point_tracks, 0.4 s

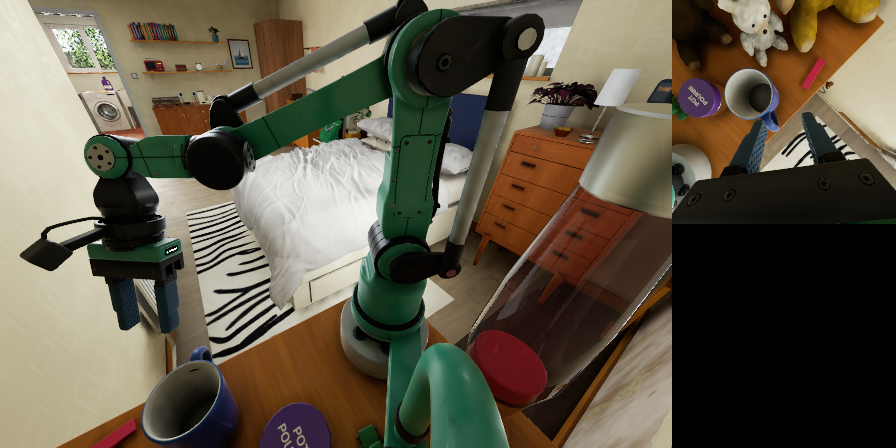R -217 109 278, -3 97 23, -100 -4 7, 39. Camera 405, 0 -83 -56
0: (130.7, 215.9, 0.251)
1: (172.3, 319.2, 0.276)
2: (124.3, 315.6, 0.280)

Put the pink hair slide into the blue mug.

0: (101.5, 274.8, 0.234)
1: (125.5, 382.4, 0.259)
2: (105.4, 350.9, 0.287)
